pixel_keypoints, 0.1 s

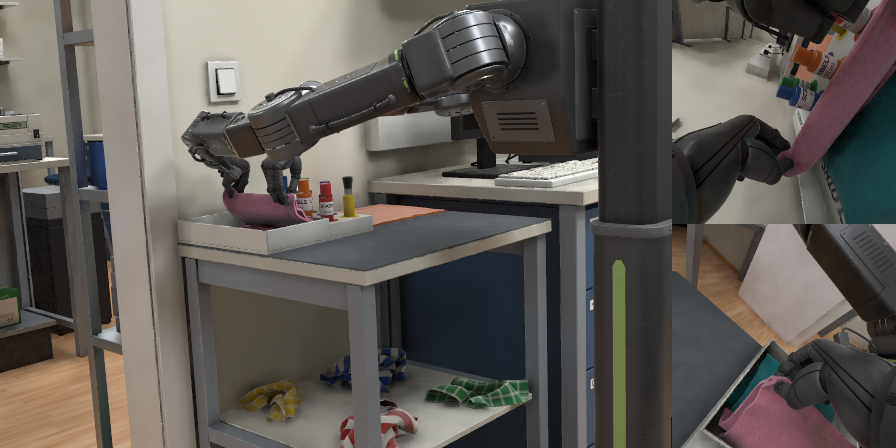R -92 -48 1665, 9 98 19, -69 21 -70, 0, tips 14 38 102, 20 49 104, 6 49 104, -8 36 47, -18 35 43. L -215 -61 1780, -22 78 59, -57 39 -72, 0, tips 13 -39 102, 20 -49 105, 5 -47 104, -9 -36 47, -18 -35 43. Base. Camera 1095, -5 -99 -15

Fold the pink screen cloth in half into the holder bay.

R439379493450470494443473494t506533476i497481491m498480489r500499500l501499500 L400391497387466495393462495t506467476i496521489m499519489r500501500l500501501
